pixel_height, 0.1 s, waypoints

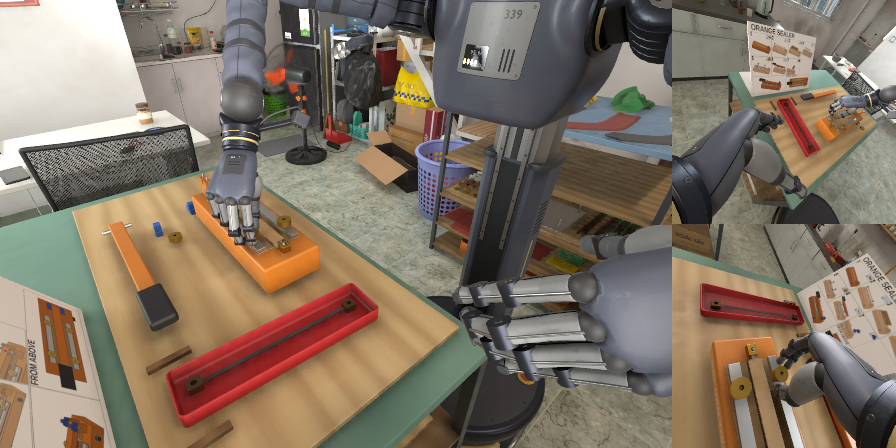R -157 344 520, 0 100 0, -9 0 -100, 28, tips 14 25 124, 24 68 125, 6 68 125, -10 40 66, -21 39 59. L 148 186 213, -19 57 80, 92 -18 34, 96, tips 15 12 123, 21 -106 124, 4 -106 125, -13 -107 122, -28 -104 102. Base. Camera 441, -2 54 84, 100 3 0

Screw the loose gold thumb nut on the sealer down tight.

R250230097500473500499t499500500i500500500m500500500r500500500l500500500 L532271255 B500500500
